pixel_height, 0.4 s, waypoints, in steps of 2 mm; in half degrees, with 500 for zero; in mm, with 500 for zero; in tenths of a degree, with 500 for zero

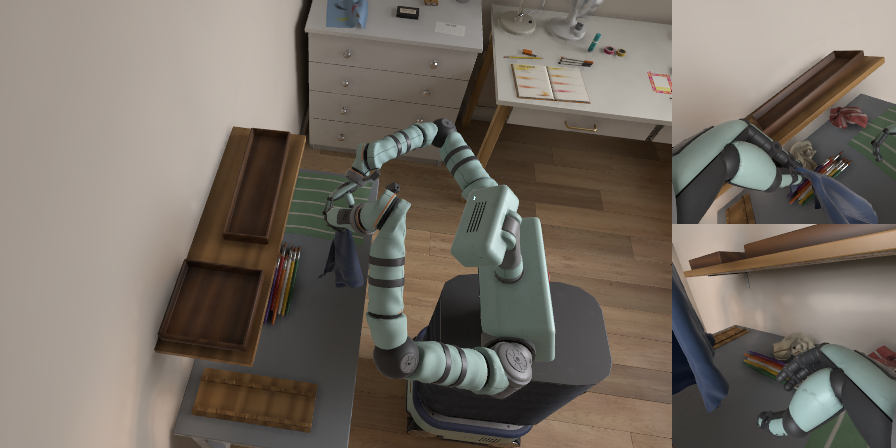R 58 1176 794, 10 65 -76, -99 0 -13, 37, tips 13 14 104, 18 64 105, 3 64 105. L 46 943 621, 5 97 25, 98 0 -22, 0, tips 14 -33 106, 21 -41 105, 6 -37 104. Base. Camera 2111, 3 83 55, 100 -4 0

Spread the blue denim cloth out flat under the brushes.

R339221469497497500501t500499500i500500500m500500500 L341227584499515504500t500479491i495510495m498505498 B500500500
